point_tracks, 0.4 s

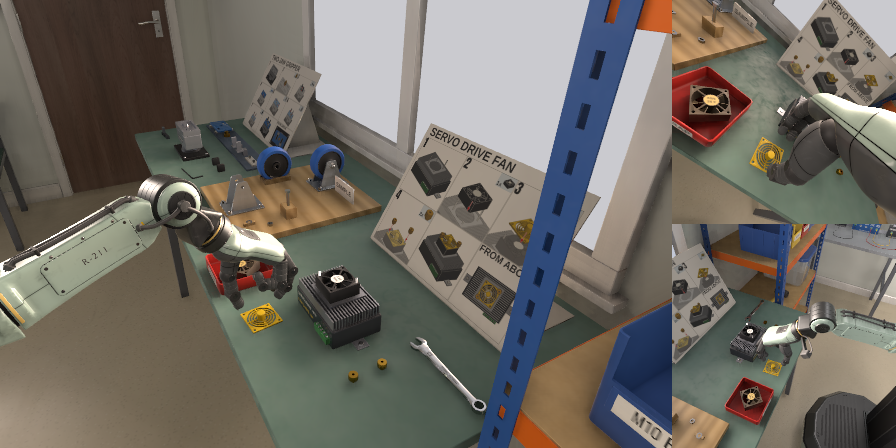R -142 126 840, 0 87 50, 85 -26 45, 55, tips 20 18 149, 31 93 150, 8 92 150, -13 48 79. Camera 592, 0 -86 -50
0: (251.4, 236.0, 0.780)
1: (237.8, 298.9, 0.823)
2: (275.9, 285.5, 0.857)
3: (0.020, 0.018, 0.149)
4: (0.031, 0.093, 0.150)
5: (0.008, 0.092, 0.150)
6: (-0.013, 0.048, 0.079)

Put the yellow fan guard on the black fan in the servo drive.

0: (252.5, 249.2, 0.793)
1: (246.6, 308.0, 0.842)
2: (269.4, 299.2, 0.864)
3: (0.019, 0.035, 0.149)
4: (0.031, 0.079, 0.150)
5: (0.008, 0.079, 0.150)
